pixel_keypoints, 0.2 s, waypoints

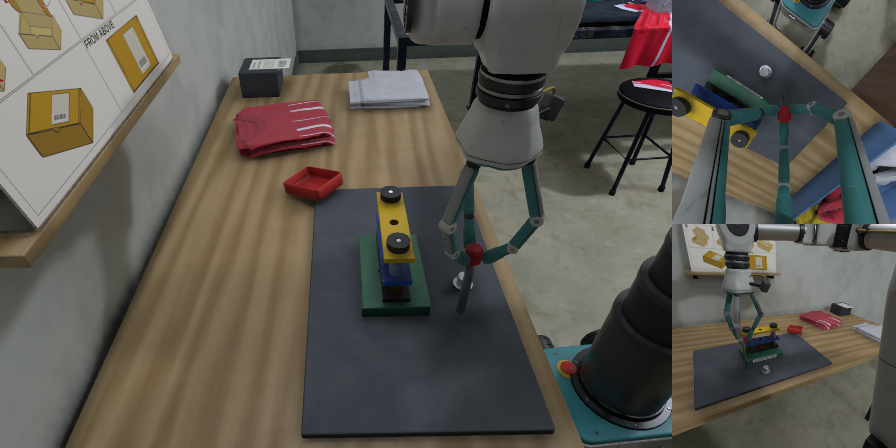R 172 35 560, 4 77 64, 9 64 -77, 17, tips 0 -15 198, 13 8 199, -13 8 199. Camera 542, -4 -77 -64

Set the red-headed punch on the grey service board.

R650440525631546510637565531t500508498i489494496m511494496
